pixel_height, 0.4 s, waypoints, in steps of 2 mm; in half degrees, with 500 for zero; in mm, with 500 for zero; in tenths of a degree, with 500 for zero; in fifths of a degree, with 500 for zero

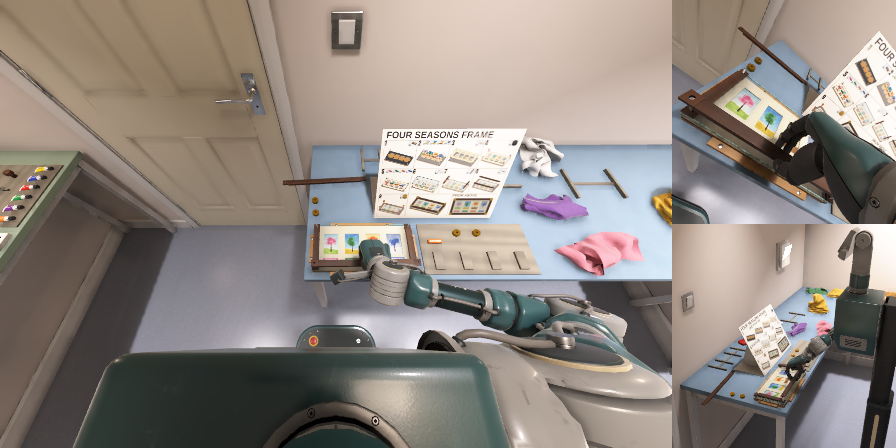R 85 643 213, -1 100 1, -2 -1 100, 14, tips 15 33 124, 24 62 125, 6 62 125, -10 43 56, -22 42 51. Base. Head 0 62. Camera 1493, 0 88 47, 100 0 0

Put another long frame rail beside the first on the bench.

R335221431500500500486t503523491i498487495m499488495r500500500l500500500
